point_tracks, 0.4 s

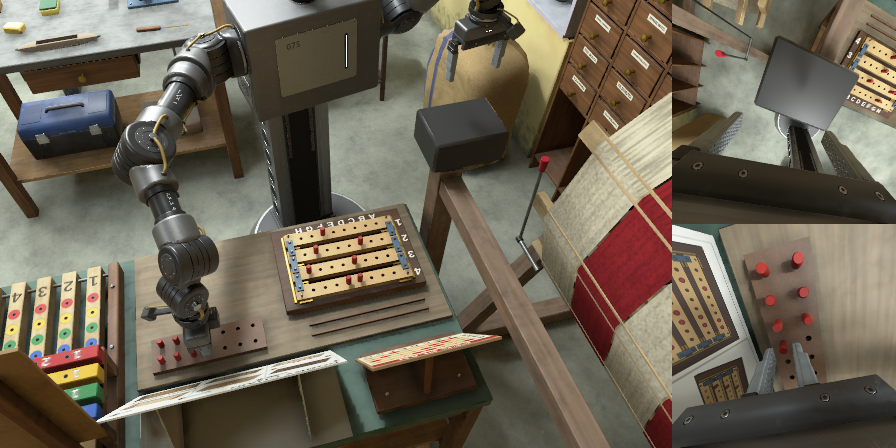R -280 256 1168, 2 63 78, -24 -75 61, 25. L 309 -349 1219, 2 63 78, -92 32 -24, 110. Base. Camera 1129, -2 -63 -78
0: (192.4, 314.6, 1.074)
1: (205.9, 351.5, 1.154)
2: (203.9, 333.0, 1.181)
10: (482.8, 18.1, 1.125)
11: (447.4, 74.8, 1.203)
12: (497.0, 60.2, 1.234)
base: (0.000, 0.000, 0.000)

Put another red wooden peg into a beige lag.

0: (194.4, 319.8, 1.089)
1: (207.7, 355.9, 1.169)
2: (205.7, 337.5, 1.196)
10: (482.8, 18.1, 1.125)
11: (447.4, 74.9, 1.203)
12: (497.0, 60.2, 1.234)
